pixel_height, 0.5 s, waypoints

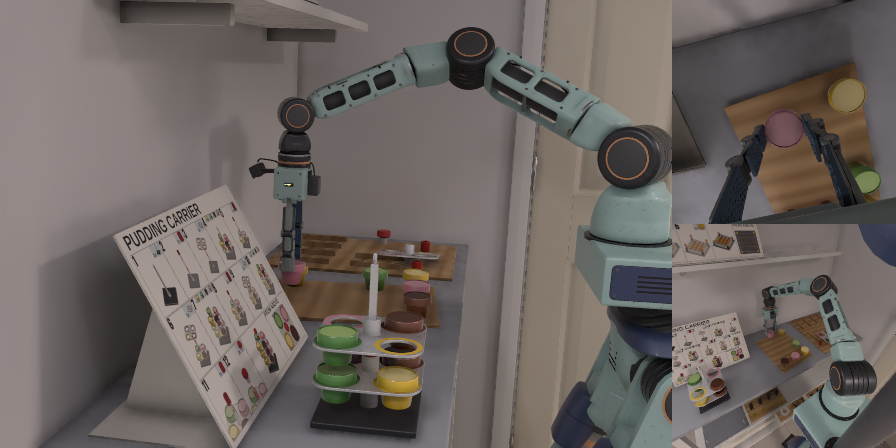R -76 379 1497, -1 100 0, 15 0 99, 53. Base. Camera 474, 1 20 98, 100 -3 0

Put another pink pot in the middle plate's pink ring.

R301247141500500499490 B500500500
